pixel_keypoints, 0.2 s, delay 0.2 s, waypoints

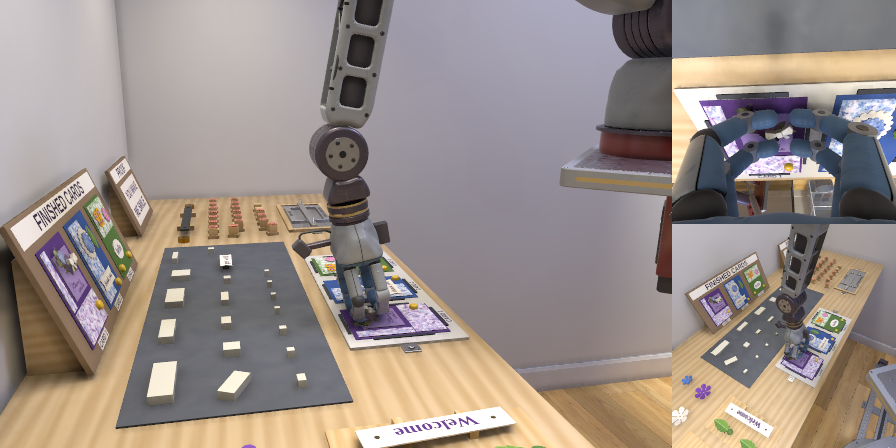R 47 135 883, 18 95 27, -19 -24 95, 11, tips 18 -13 130, 18 14 131, -18 14 130, -18 -14 130. Base. Camera 351, 0 -97 -24

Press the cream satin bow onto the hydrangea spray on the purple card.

R518520502535636500529623505t500500501i500500500m500500500r500500500 B500500500
